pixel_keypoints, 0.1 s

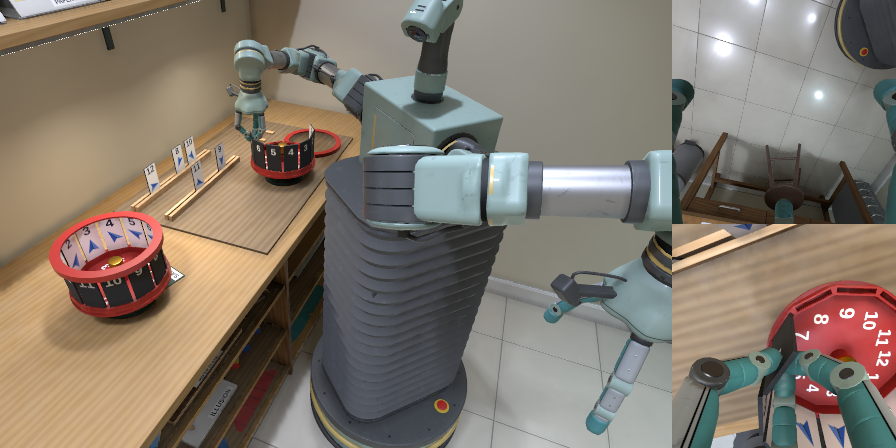R -253 -267 1311, -8 76 65, 92 -18 33, 0, tips 0 -11 146, 5 4 145, -6 4 145. L 315 162 495, -3 79 61, -43 -56 71, 142, tips 0 82 147, 71 -41 147, -71 -41 147. Base. Camera 759, 3 -79 -61

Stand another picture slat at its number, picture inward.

R416316494414373492422371496t500515491i482488486m517490487 L821600500716634500840802500 B500500500
